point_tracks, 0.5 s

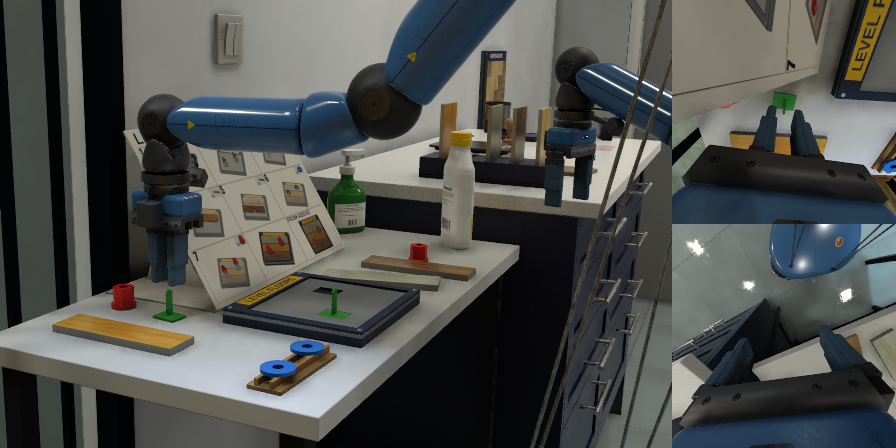R 411 -50 1529, -2 98 21, -67 14 -73, 94. L -244 74 1251, -2 98 21, 84 13 -52, 23. Base. Camera 1290, 2 -98 -21
0: (571.6, 127.6, 1.504)
1: (581.1, 191.4, 1.571)
2: (550.8, 199.1, 1.488)
10: (165.6, 192.5, 1.226)
11: (178.5, 276.1, 1.240)
12: (156.6, 271.4, 1.263)
base: (0.000, 0.000, 0.000)

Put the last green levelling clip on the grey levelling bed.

0: (571.5, 127.6, 1.504)
1: (581.0, 191.4, 1.571)
2: (550.7, 199.1, 1.488)
10: (165.9, 208.2, 1.231)
11: (178.8, 291.3, 1.245)
12: (156.8, 286.4, 1.267)
